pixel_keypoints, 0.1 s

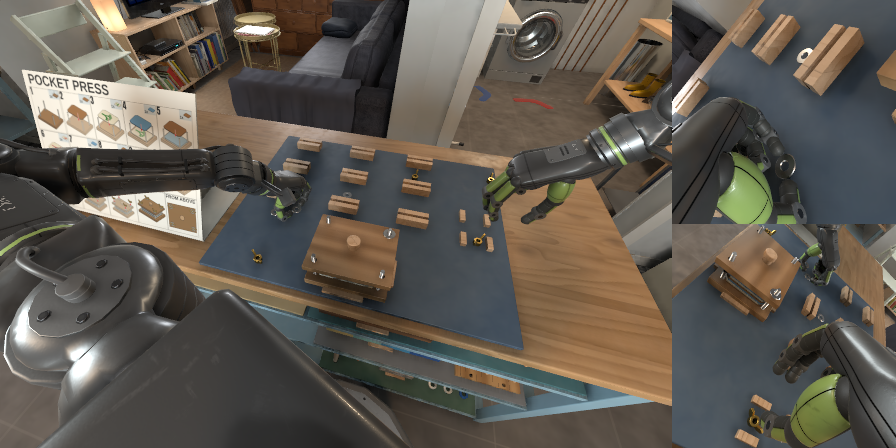R 301 -17 450, 1 64 77, -96 -20 18, 37, tips 16 21 124, 23 73 126, 6 72 125, -10 41 66, -22 39 59. L -99 -33 648, 2 62 78, -58 64 -49, 15, tips 17 -24 107, 17 -65 108, 6 -44 74, -10 -40 66, -21 -39 59. Base. Head 38 50. Camera 483, 0 -64 -77

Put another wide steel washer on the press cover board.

R717397502t500500500r500500500l500500500 L452423502456483505463473499t500502500i501506500m500500500r500500500l500500500 B500500500
